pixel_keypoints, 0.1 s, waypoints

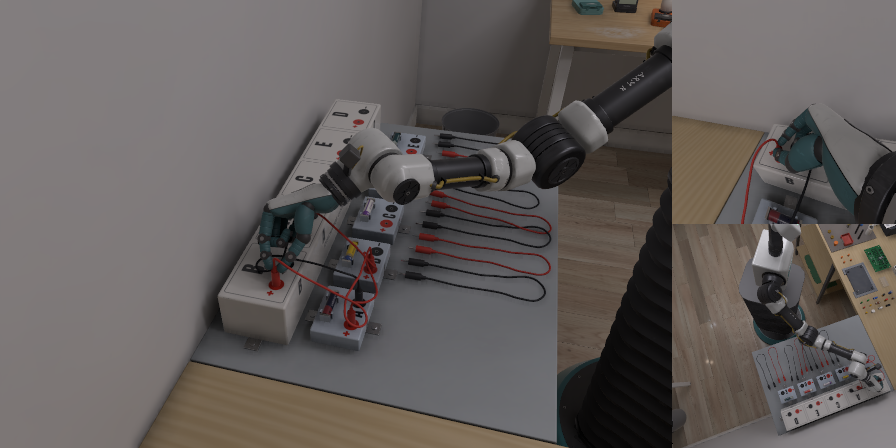R -92 59 941, -24 97 -8, -96 -23 17, 0, tips 17 36 124, 16 56 125, 7 44 70, -10 40 60, -22 41 54. Base. Camera 1576, -2 -78 -63

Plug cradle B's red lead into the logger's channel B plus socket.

R465417503457533502434525505t498490501i499512501m500500504r500500505l500499503 B500501500
